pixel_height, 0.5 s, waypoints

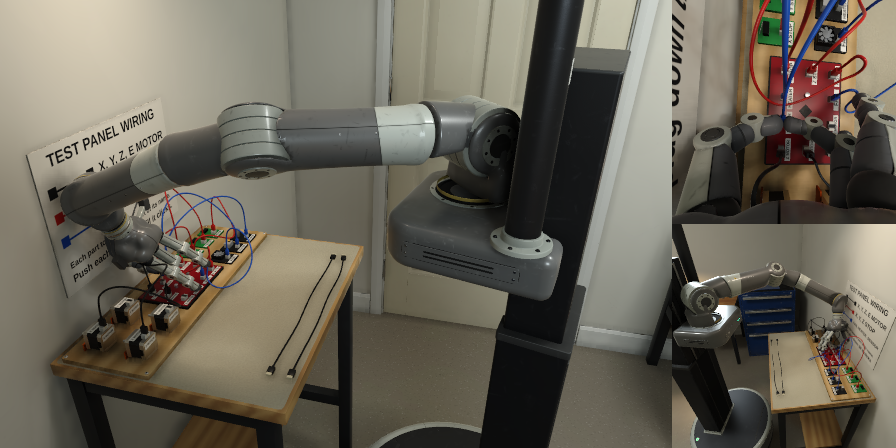R -406 644 1038, 21 86 46, 96 -9 -26, 0, tips 0 -14 159, 30 97 176, 0 9 161, -30 95 177. Base. Camera 694, 0 45 89, 100 1 0

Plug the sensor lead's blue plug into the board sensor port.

R161272044495500503500t500507496i500498501m500488493r500500500 B500500500
